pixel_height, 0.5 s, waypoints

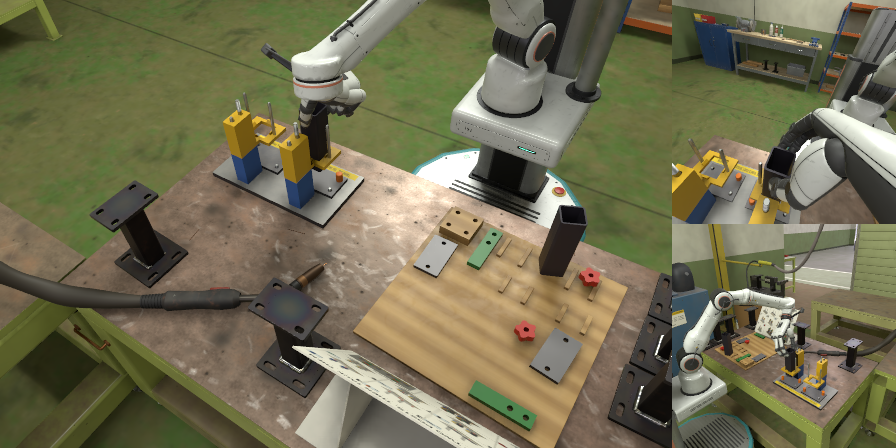R -86 747 985, -35 90 26, 58 -1 81, 44, tips 21 34 176, 34 99 178, 9 100 177, -15 61 79, -31 59 72. Base. Camera 981, -4 76 65, 100 5 0

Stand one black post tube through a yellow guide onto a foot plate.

R315121208500500500485t504533490i498482495m499486495r500500500l501499500 B500500500
